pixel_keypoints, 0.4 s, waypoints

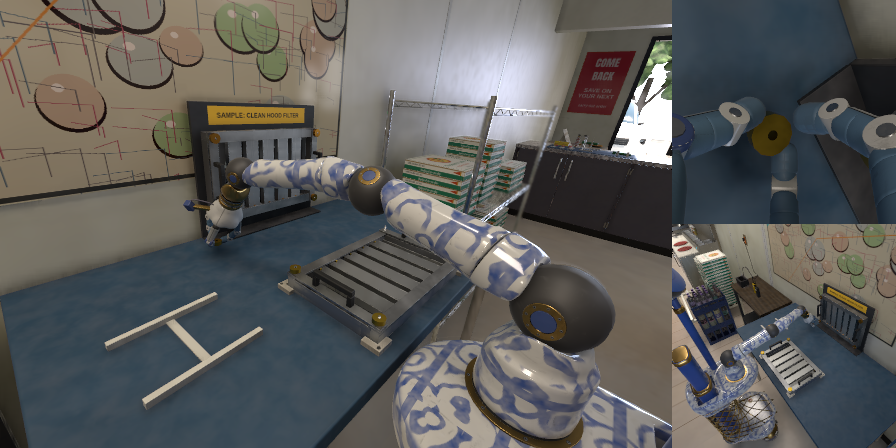R -344 39 871, -49 63 60, 20 -59 78, 23, tips 0 -22 147, 13 8 144, -18 11 147. Base. Camera 1301, 7 -92 -39

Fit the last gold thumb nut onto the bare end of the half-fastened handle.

R392467487378514494382505481t500505498i500500500m504494498 B500500500
